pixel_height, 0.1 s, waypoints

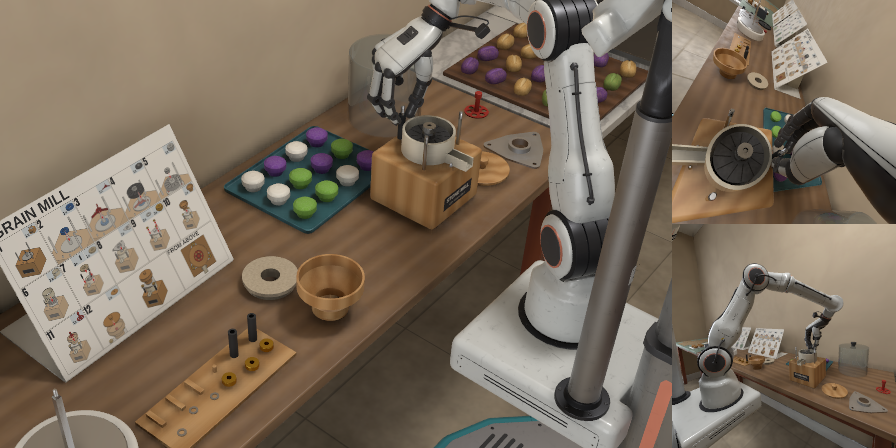R 149 1080 1699, 1 100 -2, -91 0 -42, 17, tips 22 47 176, 34 85 178, 8 85 177, -14 58 87, -31 57 79. Base. Camera 1275, 1 63 78, 100 -1 0

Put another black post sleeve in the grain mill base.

R401095232500500500499t500500500i500500500m500500500r500498506l501499505 B501500500
